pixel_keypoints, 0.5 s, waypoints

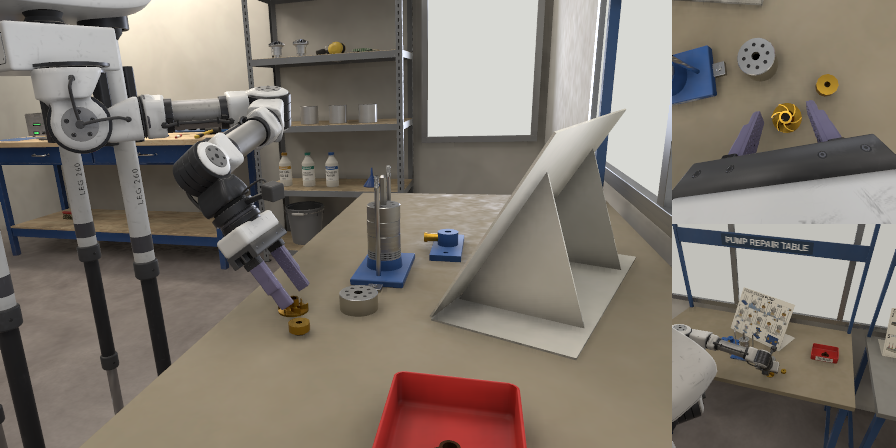R -66 99 744, 59 81 5, -27 26 -93, 60. Base. Camera 322, -5 -96 -26

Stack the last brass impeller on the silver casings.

R409516506462600490449622522 B500500500
